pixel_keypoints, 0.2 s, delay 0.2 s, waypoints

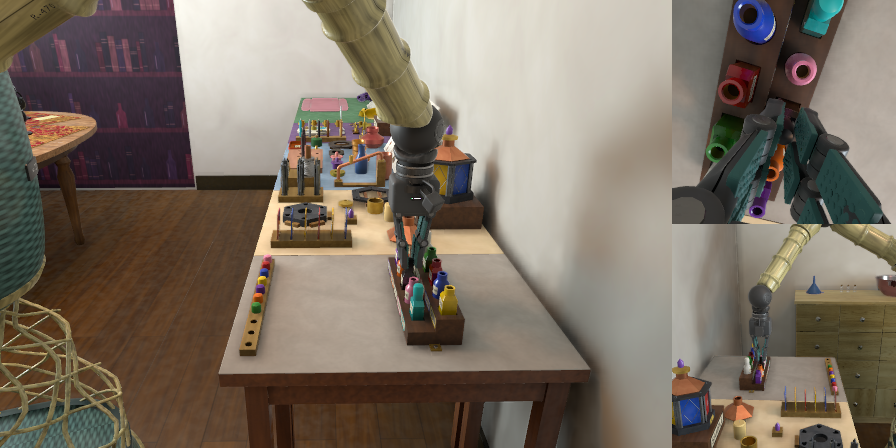R 135 55 896, 1 92 39, -100 2 -2, 12. Camera 494, 0 -92 -39

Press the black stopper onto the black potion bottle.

R576450500578543500567543500
